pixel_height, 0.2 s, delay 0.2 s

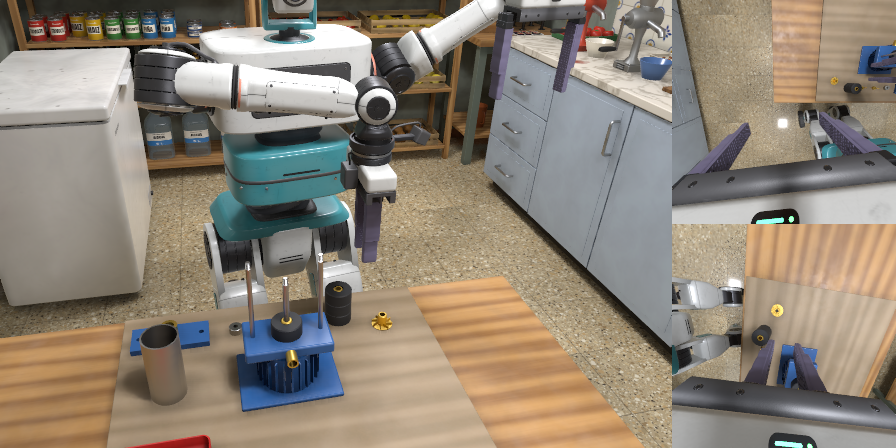R 60 517 807, -1 100 0, 23 0 -97, 36. L 348 284 979, 0 100 0, -93 0 -36, 128. Base. Camera 732, 1 50 86, 100 -2 0

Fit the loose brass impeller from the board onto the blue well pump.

R378281121500500499500 L528087448
